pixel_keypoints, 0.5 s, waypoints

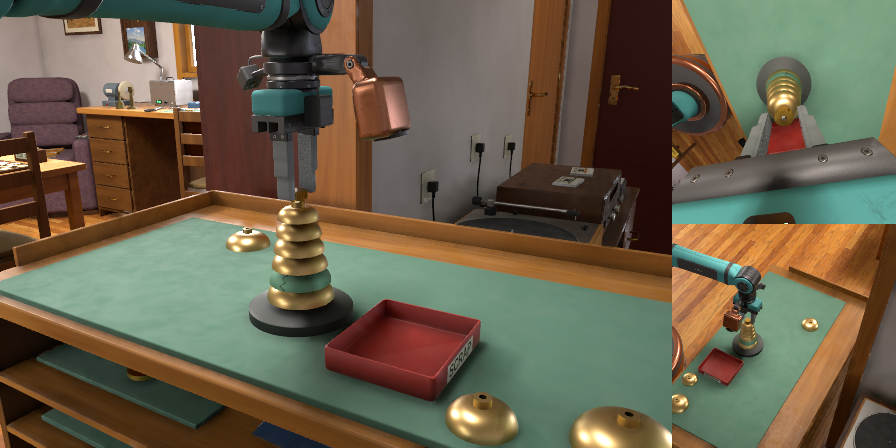R -49 -48 717, 1 96 28, 50 -25 83, 38. Camera 341, -1 -96 -28

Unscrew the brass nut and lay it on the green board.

R457300501455447524465443480
